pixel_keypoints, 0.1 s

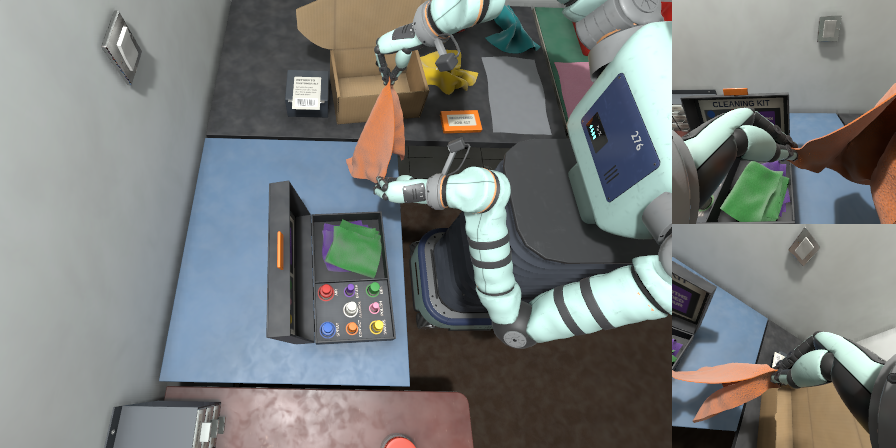R 99 -269 674, 3 40 92, -92 -35 18, 0, tips 13 36 105, 18 42 106, 4 38 106. L 96 -87 749, -34 -29 89, 91 -32 24, 0, tips 13 -35 106, 19 -43 106, 6 -40 105. Base. Camera 870, 2 -39 -92

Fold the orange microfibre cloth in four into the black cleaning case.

R563188515561277513551274513t503527488i498481491m500492495 L576443487552430495544433495t503471487i496519491m499507496 B500500500
